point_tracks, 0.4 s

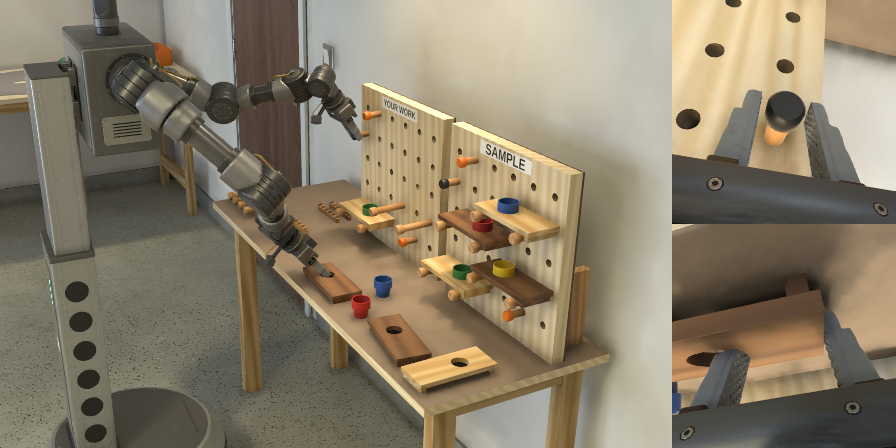R -42 130 2473, 59 60 54, -42 -34 84, 54. L 59 -274 2650, 49 69 53, -44 -33 83, 35. Base. Camera 1076, -1 -93 -38
0: (294.4, 243.8, 2.408)
1: (325.6, 273.7, 2.442)
2: (315.1, 263.8, 2.504)
10: (335.2, 103.5, 2.587)
11: (350.3, 131.3, 2.673)
12: (358.4, 135.8, 2.628)
base: (0.000, 0.000, 0.000)

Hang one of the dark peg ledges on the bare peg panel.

0: (294.5, 243.5, 2.408)
1: (324.8, 272.8, 2.445)
2: (315.8, 264.2, 2.499)
10: (334.7, 103.2, 2.585)
11: (349.4, 130.7, 2.675)
12: (358.5, 135.7, 2.623)
